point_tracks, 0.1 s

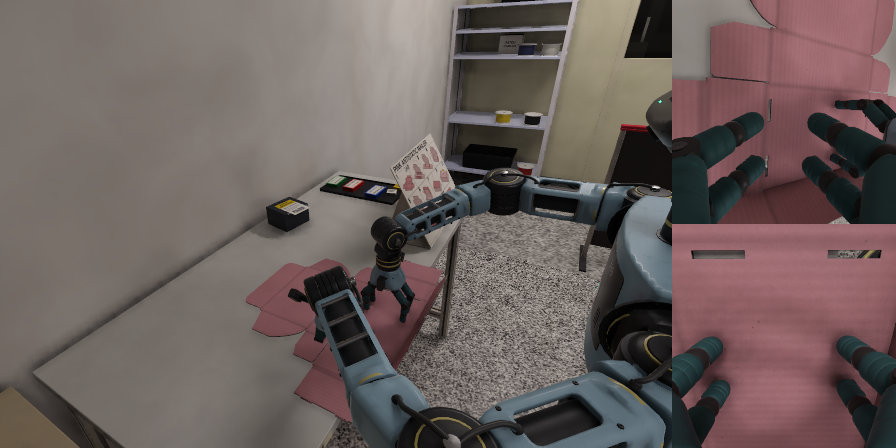R 134 217 979, 5 88 48, 86 20 -46, 80, tips 19 -51 131, 19 45 131, -19 49 131, -19 -51 131. L 5 210 793, 7 46 88, 36 -84 41, 30, tips 19 24 131, 19 -22 130, -19 -22 130, -19 22 130. Base. Camera 1501, -5 -88 -48
0: (387.1, 268.6, 0.921)
1: (369.2, 300.6, 1.002)
2: (404.6, 312.2, 0.955)
3: (0.019, -0.051, 0.131)
4: (0.019, 0.045, 0.131)
5: (-0.019, 0.049, 0.131)
6: (-0.019, -0.051, 0.131)
10: (332.9, 307.1, 0.687)
11: (341.4, 311.2, 0.803)
12: (332.8, 333.5, 0.783)
13: (0.019, 0.024, 0.131)
14: (0.019, -0.022, 0.130)
15: (-0.019, -0.022, 0.130)
16: (-0.019, 0.022, 0.130)
base: (0.000, 0.000, 0.000)

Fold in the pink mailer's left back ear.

0: (388.2, 272.1, 0.928)
1: (368.7, 302.9, 1.010)
2: (406.4, 315.8, 0.961)
3: (0.019, -0.050, 0.131)
4: (0.019, 0.054, 0.131)
5: (-0.019, 0.050, 0.131)
6: (-0.019, -0.050, 0.131)
10: (294.8, 323.9, 0.701)
11: (317.3, 320.6, 0.815)
12: (306.7, 340.3, 0.804)
13: (0.019, 0.023, 0.130)
14: (0.019, -0.019, 0.130)
15: (-0.019, -0.019, 0.130)
16: (-0.019, 0.020, 0.130)
